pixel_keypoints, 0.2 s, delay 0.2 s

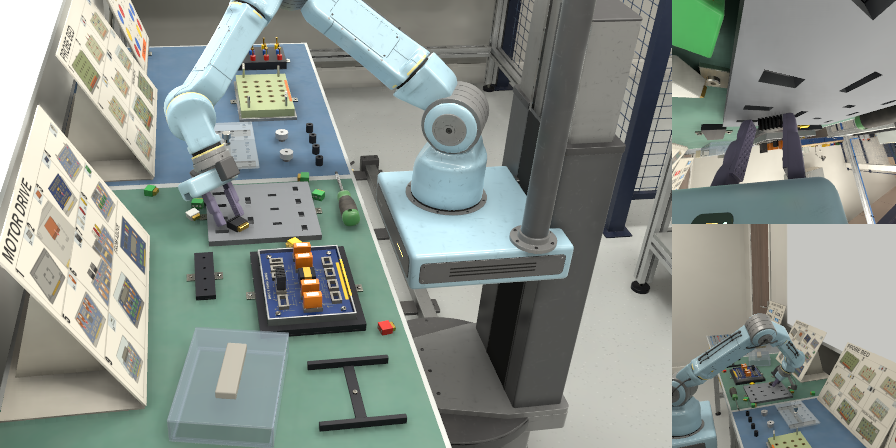R -183 -22 1542, 40 90 13, 66 -39 64, 33. Base. Camera 852, 4 -84 -54

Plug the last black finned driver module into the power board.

R371390500394484507403477493 B500500500
